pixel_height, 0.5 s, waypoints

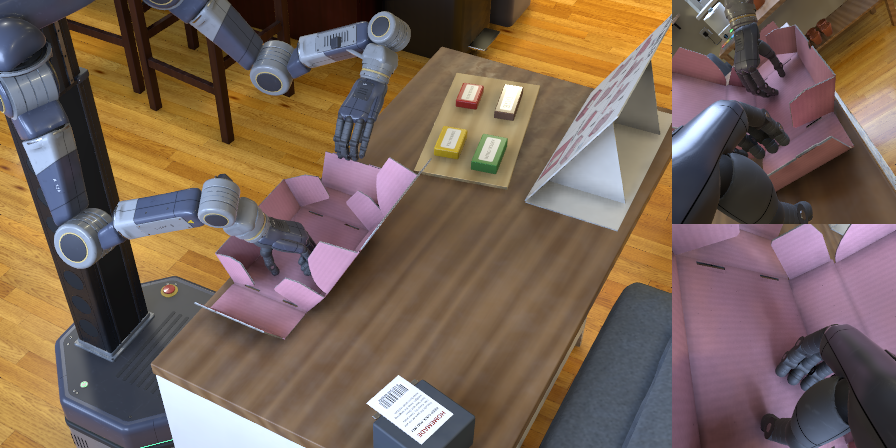R -143 1302 1302, 0 100 0, 94 0 33, 39, tips 15 21 124, 21 75 125, 4 74 125, -12 75 122, -28 77 109. L -17 1219 1559, -7 99 -13, 47 15 87, 59, tips 15 -10 124, 21 -84 125, 4 -84 125, -12 -85 122, -27 -87 110. Base. Camera 1320, -3 68 74, 100 4 0

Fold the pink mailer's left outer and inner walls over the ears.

R286270002500500503485t501502500i500493500m501500500r500500500l500500500 L348151093500500500485t500493500i500509500m500509500r500509500l500507500 B500500500
